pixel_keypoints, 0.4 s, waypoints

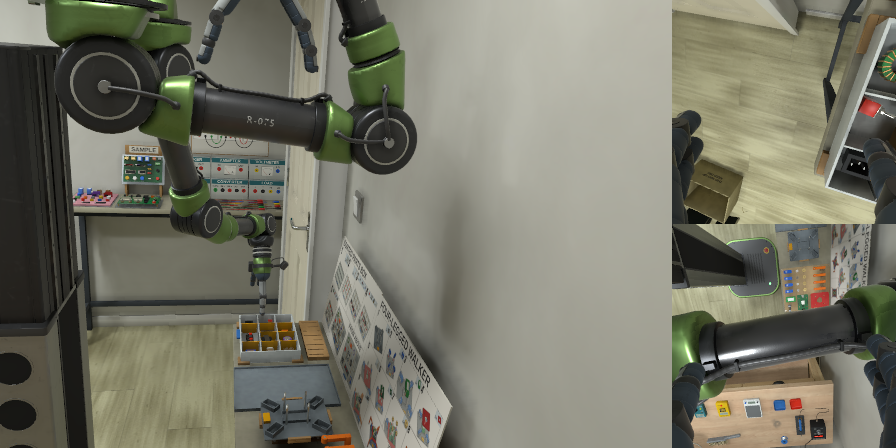R -107 -232 737, -8 95 30, 98 2 20, 126, tips 0 -75 146, 12 74 147, -12 74 147. L -248 232 1710, -15 86 49, 26 51 -82, 126, tips 0 75 145, 12 -74 146, -12 -74 147. Base. Camera 1625, 8 -95 -30

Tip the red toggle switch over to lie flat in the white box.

R426124501 L435563508435630508429588507t500501500i500500500m500500500 B500500500
